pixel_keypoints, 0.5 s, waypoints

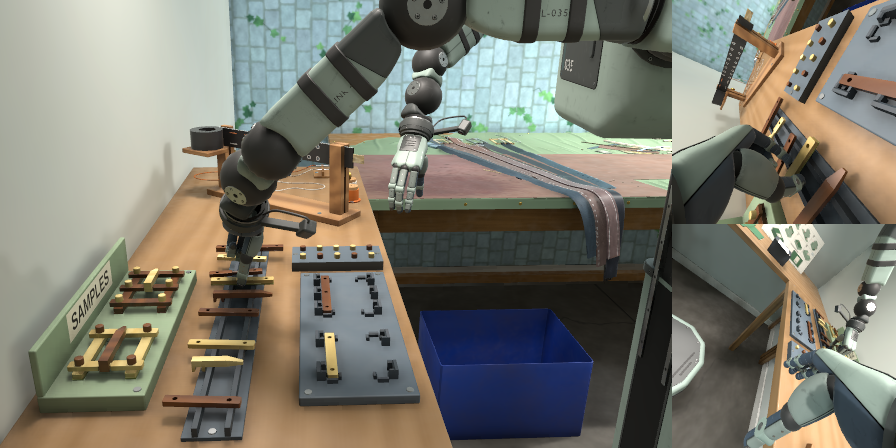R 142 -45 1113, 1 94 34, -38 32 -87, 81, tips 13 -10 103, 18 89 104, 3 90 105, -11 90 102. L -137 74 882, -22 92 32, 5 34 -94, 10, tips 13 -23 104, 13 -54 105, 6 -37 62, -9 -34 56. Base. Camera 399, 1 -94 -34

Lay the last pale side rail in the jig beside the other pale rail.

R577367500 L421464500407581505408572495t500494500i500508500m500500499r500500500 B500500500
